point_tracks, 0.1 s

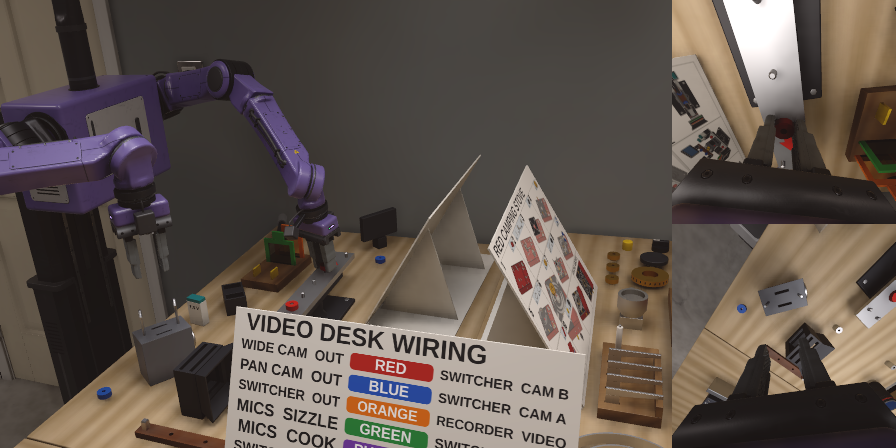R -333 76 1231, 8 93 37, 87 -24 43, 39. L -25 89 1556, 18 86 47, -73 -20 65, 25. Base. Camera 755, -8 -92 -37
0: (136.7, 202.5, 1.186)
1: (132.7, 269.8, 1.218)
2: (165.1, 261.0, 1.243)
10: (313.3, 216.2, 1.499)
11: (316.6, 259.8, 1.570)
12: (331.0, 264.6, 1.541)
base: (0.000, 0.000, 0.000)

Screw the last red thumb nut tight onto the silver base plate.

0: (136.9, 202.6, 1.186)
1: (132.9, 269.8, 1.218)
2: (165.3, 261.0, 1.243)
10: (313.4, 217.2, 1.500)
11: (314.4, 259.9, 1.576)
12: (333.5, 266.3, 1.537)
